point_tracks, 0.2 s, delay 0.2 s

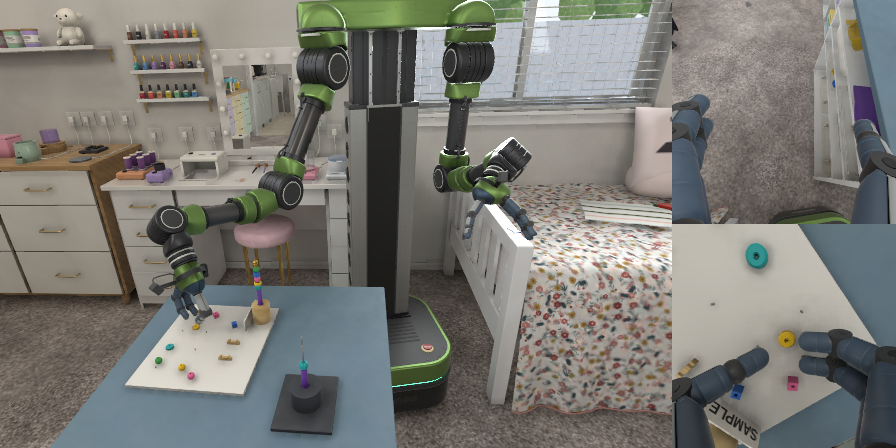R -337 229 939, 0 93 36, -74 -24 63, 24, tips 0 -21 129, 12 20 130, -12 19 131. L 392 21 946, -1 90 -44, -100 1 5, 126, tips 0 75 145, 12 -74 147, -12 -74 147. Camera 1333, -3 -91 -40
0: (187.4, 274.4, 0.896)
1: (198.8, 322.6, 0.925)
2: (189.4, 315.4, 0.953)
3: (0.000, -0.021, 0.129)
4: (0.012, 0.020, 0.130)
5: (-0.012, 0.019, 0.131)
10: (489.5, 189.0, 0.999)
11: (466.8, 232.1, 0.950)
12: (528.6, 231.4, 0.942)
13: (0.000, 0.075, 0.145)
14: (0.012, -0.074, 0.147)
15: (-0.012, -0.074, 0.147)

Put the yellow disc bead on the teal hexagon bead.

0: (187.4, 276.6, 0.899)
1: (198.9, 324.5, 0.929)
2: (189.4, 317.1, 0.956)
3: (0.000, -0.022, 0.129)
5: (-0.012, 0.019, 0.130)
10: (489.6, 189.0, 0.999)
11: (466.9, 232.1, 0.950)
12: (528.7, 231.4, 0.942)
